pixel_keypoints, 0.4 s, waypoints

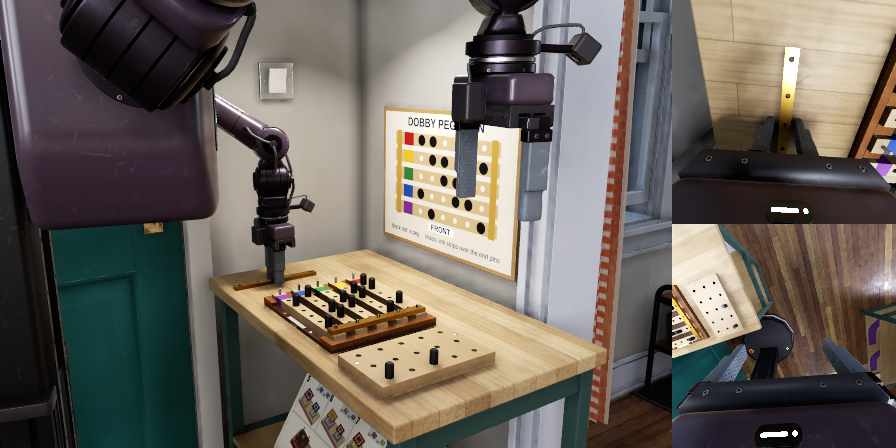R 162 -28 619, 1 97 24, 29 22 -93, 110. L -131 111 1317, 1 97 24, 51 20 -84, 28. Base. Camera 1252, -1 -97 -24

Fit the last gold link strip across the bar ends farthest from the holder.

R663276500626442500694476500 L437495500442578507436573493 B500500500
